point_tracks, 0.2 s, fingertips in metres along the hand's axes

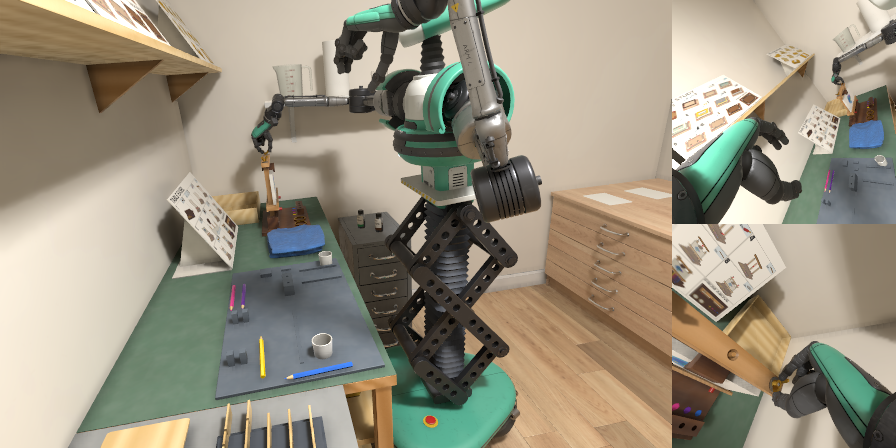R -304 -318 1668, 15 70 70, -99 16 5, 7, tips 14 31 124, 16 63 126, 6 44 75, -10 40 66, -21 39 60. L 42 -273 707, -30 73 62, 67 62 -41, 57, tips 15 -11 124, 23 -83 126, 6 -82 126, -10 -40 66, -21 -39 59. Base. Camera 1315, -8 -94 -34
0: (256.5, 124.7, 1.584)
1: (267.5, 148.7, 1.667)
2: (261.3, 149.8, 1.668)
3 thumb: (0.014, 0.031, 0.124)
4 index: (0.016, 0.063, 0.126)
5 middle: (0.006, 0.044, 0.075)
6 ring: (-0.010, 0.040, 0.066)
7 little: (-0.021, 0.039, 0.060)
10: (382.6, 3.2, 0.633)
11: (372.7, 83.9, 0.692)
12: (343.6, 64.4, 0.723)
13 thumb: (0.015, -0.011, 0.124)
14 index: (0.023, -0.083, 0.126)
15 middle: (0.006, -0.082, 0.126)
16 ring: (-0.010, -0.040, 0.066)
17 little: (-0.021, -0.039, 0.059)
base: (0.000, 0.000, 0.000)

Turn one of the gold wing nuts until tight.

0: (254.2, 122.4, 1.610)
1: (266.6, 148.8, 1.663)
2: (262.0, 149.3, 1.675)
3 thumb: (0.016, 0.032, 0.124)
4 index: (0.015, 0.061, 0.125)
7 little: (-0.022, 0.040, 0.060)
10: (382.4, 3.2, 0.633)
11: (372.5, 83.9, 0.692)
12: (343.4, 64.4, 0.723)
17 little: (-0.021, -0.040, 0.059)
